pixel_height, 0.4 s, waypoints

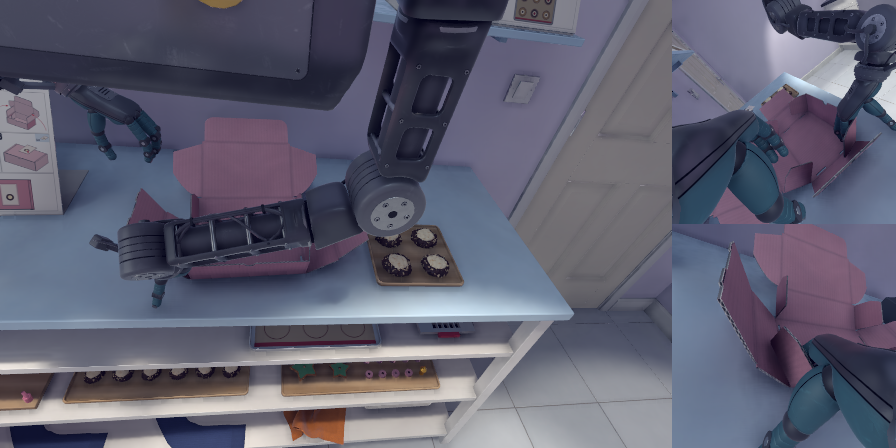R -244 600 488, -21 98 1, 32 6 95, 92, tips 15 -7 124, 21 101 125, 4 98 125, -13 101 121. L -356 416 647, 11 99 1, -99 11 1, 59, tips 15 -10 124, 21 -84 126, 4 -84 125, -12 -84 122. Base. Camera 624, 8 64 76, 99 -13 0

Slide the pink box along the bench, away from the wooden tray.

R164283013496506501502t500500500i500498501m499505501r500500500 L123150208500506500501t500500500i500500499r500500500 B501472528
